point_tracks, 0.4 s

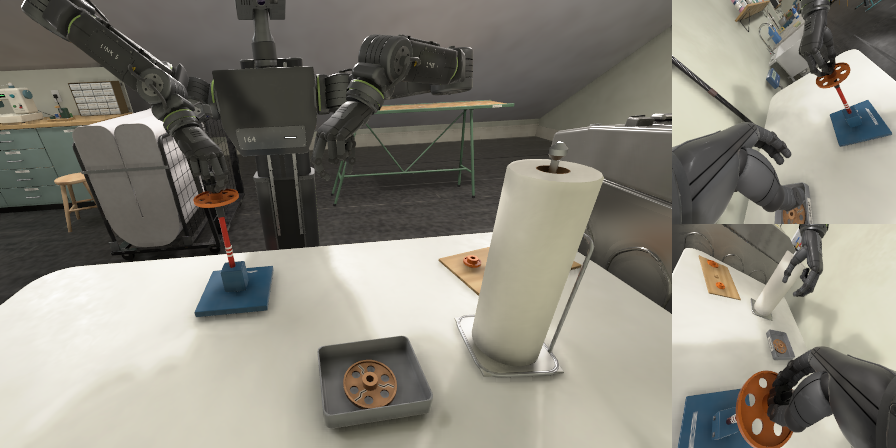R -250 -83 641, 3 88 47, 77 27 -57, 18, tips 13 23 104, 21 51 106, 5 56 105, -8 34 49, -17 34 44. L 1 -97 558, 4 89 45, 83 -28 48, 38, tips 13 -14 105, 20 -64 106, 5 -64 105, -9 -34 56, -18 -32 50. Base. Camera 487, -4 -89 -45
0: (201.1, 123.5, 0.585)
1: (209.6, 181.5, 0.652)
2: (219.7, 185.1, 0.630)
3: (0.013, 0.023, 0.104)
4: (0.021, 0.051, 0.106)
5: (0.005, 0.056, 0.105)
6: (-0.008, 0.034, 0.049)
7: (-0.017, 0.034, 0.044)
10: (332.8, 97.8, 0.503)
11: (348.4, 166.1, 0.572)
12: (321.7, 172.3, 0.544)
13: (0.013, -0.014, 0.105)
14: (0.020, -0.064, 0.106)
15: (0.005, -0.064, 0.105)
16: (-0.009, -0.034, 0.056)
17: (-0.018, -0.032, 0.050)
base: (0.000, 0.000, 0.000)

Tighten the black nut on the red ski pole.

0: (198.8, 123.4, 0.584)
1: (214.6, 181.6, 0.649)
2: (211.0, 185.4, 0.629)
3: (0.012, 0.033, 0.101)
4: (0.019, 0.042, 0.102)
5: (0.005, 0.047, 0.102)
6: (-0.008, 0.035, 0.048)
7: (-0.018, 0.035, 0.043)
10: (331.2, 97.5, 0.503)
11: (347.2, 165.8, 0.571)
12: (320.2, 172.1, 0.544)
16: (-0.009, -0.034, 0.055)
17: (-0.018, -0.032, 0.049)
